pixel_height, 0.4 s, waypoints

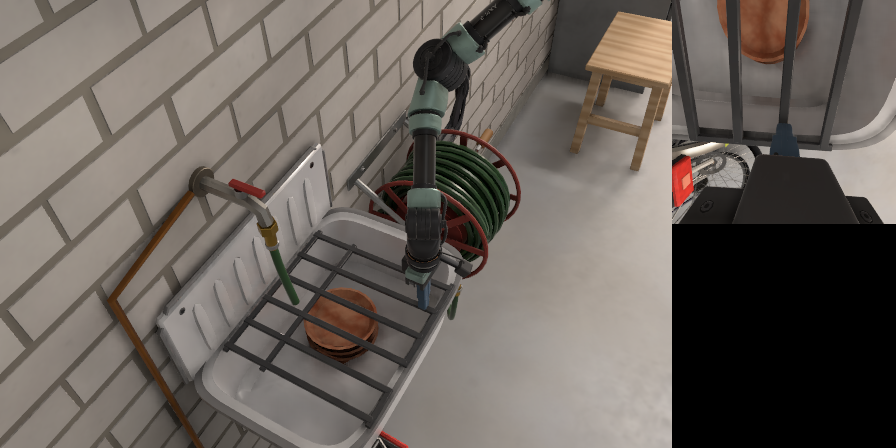R 74 1118 790, 0 100 0, 53 0 85, 0. Camera 1303, -7 74 67, 100 10 0

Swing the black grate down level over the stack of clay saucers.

R422299192500500500520
